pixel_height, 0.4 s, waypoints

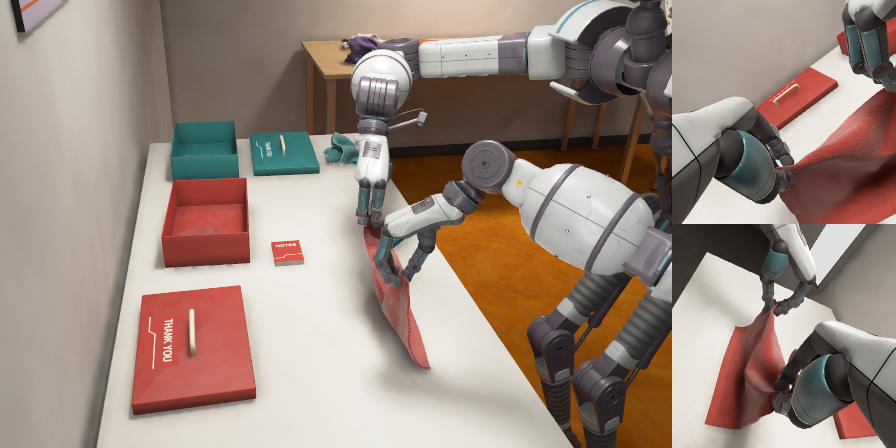R 90 598 1159, 0 100 1, -22 1 -98, 0, tips 24 50 152, 29 71 154, 6 67 153. L 133 608 959, -6 100 0, 99 6 10, 1, tips 21 -50 152, 30 -72 154, 6 -72 154. Base. Camera 789, 1 47 88, 100 -2 0

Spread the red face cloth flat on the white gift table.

R355230160500497500500t499510496i500490497m500499499 L384287151500498504499t503487495i499511496m500505498 B500500500
